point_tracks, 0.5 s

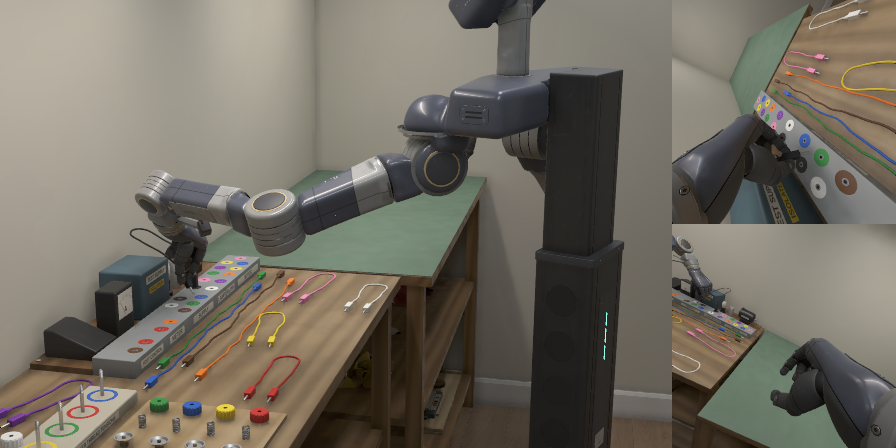R 266 -143 2435, -38 92 5, -91 -39 15, 14, tips 15 26 125, 15 67 125, 6 44 74, -10 40 66, -21 39 60. L -311 109 2087, -22 90 37, -52 22 -83, 0, tips 16 -36 124, 17 -57 125, 6 -45 63, -10 -43 56, -22 -42 51. Base. Camera 681, 0 -97 -24
0: (465.3, 117.0, 2.428)
1: (452.5, 166.1, 2.432)
2: (439.2, 160.7, 2.437)
3: (0.015, 0.026, 0.125)
4: (0.015, 0.067, 0.125)
5: (0.006, 0.044, 0.074)
6: (-0.010, 0.040, 0.066)
7: (-0.021, 0.039, 0.060)
10: (193.6, 223.5, 2.042)
11: (180.8, 277.3, 2.079)
12: (187.0, 274.8, 2.095)
13: (0.016, -0.036, 0.124)
14: (0.017, -0.057, 0.125)
15: (0.006, -0.045, 0.063)
16: (-0.010, -0.043, 0.056)
17: (-0.022, -0.042, 0.051)
base: (0.000, 0.000, 0.000)

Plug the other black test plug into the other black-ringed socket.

0: (465.3, 117.0, 2.428)
1: (452.4, 166.1, 2.432)
2: (439.2, 160.7, 2.437)
10: (206.3, 231.5, 2.037)
11: (179.5, 277.4, 2.080)
12: (184.7, 274.5, 2.098)
13: (0.021, -0.064, 0.111)
14: (0.021, -0.029, 0.111)
15: (0.006, -0.045, 0.062)
17: (-0.021, -0.042, 0.051)
